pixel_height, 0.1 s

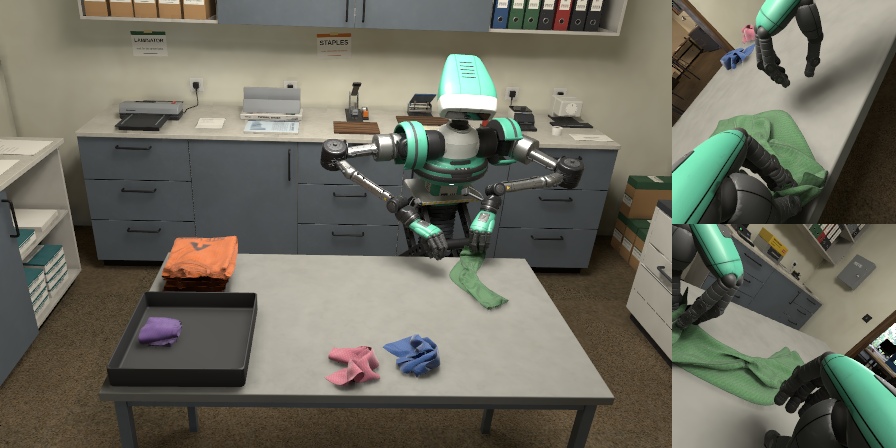R 378 953 1735, 27 94 -22, 73 -35 -58, 26, tips 15 27 124, 21 67 125, 4 67 125, -13 68 121, -27 70 110. L 530 967 1820, -2 100 -2, 51 3 86, 0, tips 16 -37 125, 21 -53 126, 7 -50 126, -13 -46 122, -27 -49 109. Base. Camera 1012, 1 44 90, 100 -3 0

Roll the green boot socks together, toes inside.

R435254059500500500499t500500500i500499500m500500500r500500500l500500500 L472247045514500492500t503467485i498521491m499511495l499499500 B500500500
